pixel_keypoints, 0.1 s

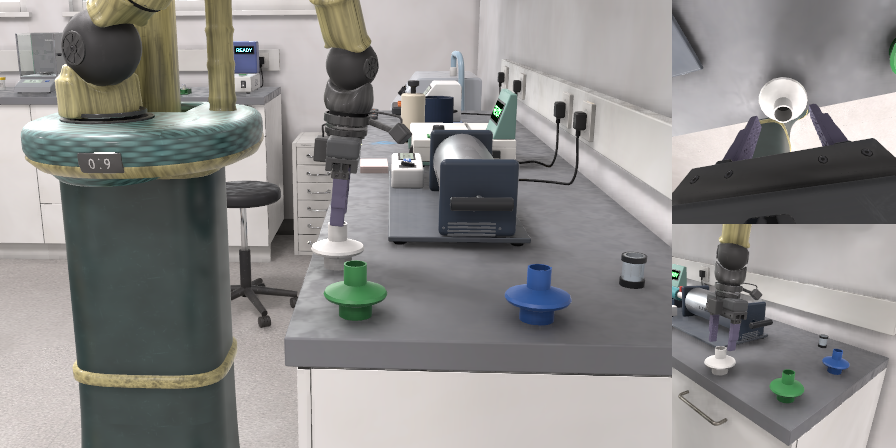R 5 -19 1203, -9 96 27, -7 26 -96, 68. Camera 1258, -1 -97 -26

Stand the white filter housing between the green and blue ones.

R508386504504489504499512504
